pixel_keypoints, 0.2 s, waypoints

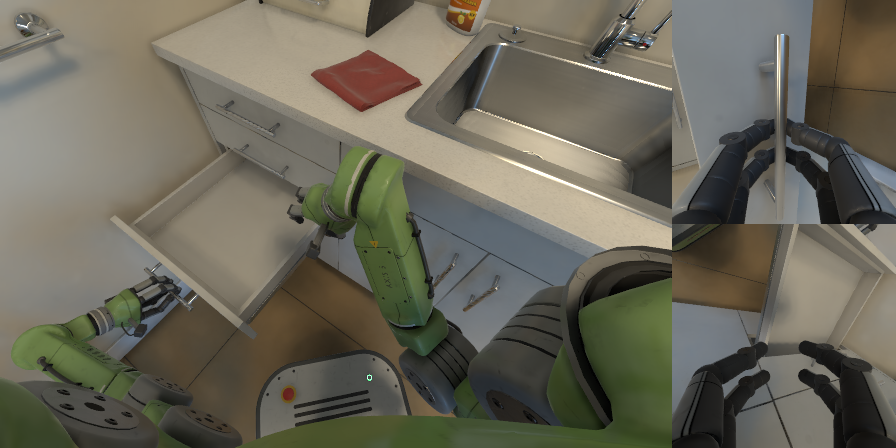R -42 -14 554, -32 12 94, -87 -44 -24, 33, tips 18 -25 146, 18 25 147, -18 25 147, -18 -25 147. L -454 177 755, 48 -26 84, -33 83 44, 0, tips 18 1 144, 18 -5 147, -18 -7 147, -18 3 144. Camera 1236, 0 -54 -84

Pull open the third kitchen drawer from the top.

R497472501492498501466478499t500499500i500500500m500500500r500500500 L287628497335604507336583489t500523502i500480500m500482500r500522502
